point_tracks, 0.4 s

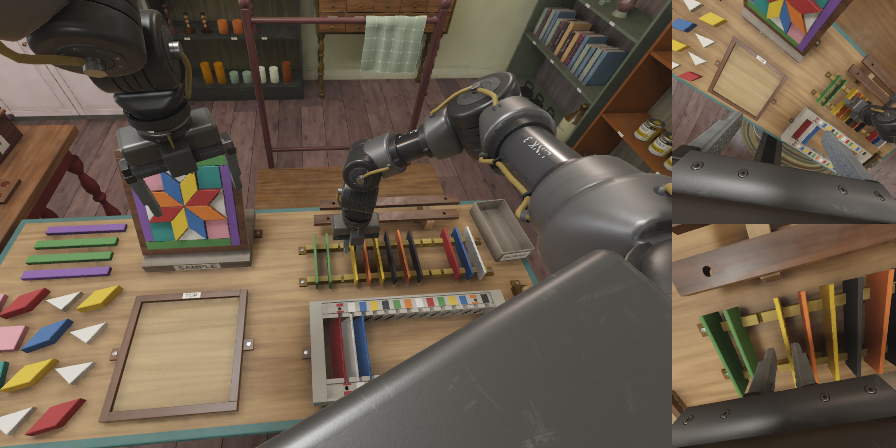R 43 63 867, -4 60 80, 100 -5 8, 22. L -210 -46 495, -3 60 80, 89 -36 30, 110. Camera 803, 3 -60 -80
0: (355.3, 219.1, 0.772)
1: (343.5, 247.3, 0.866)
2: (359.2, 246.4, 0.869)
10: (165.2, 125.5, 0.399)
11: (238.0, 178.7, 0.514)
12: (150.7, 207.0, 0.475)

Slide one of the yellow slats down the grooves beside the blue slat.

0: (356.3, 217.7, 0.774)
1: (344.6, 245.9, 0.869)
2: (360.3, 245.1, 0.872)
10: (170.2, 125.1, 0.397)
11: (241.8, 178.6, 0.513)
12: (154.4, 206.7, 0.474)
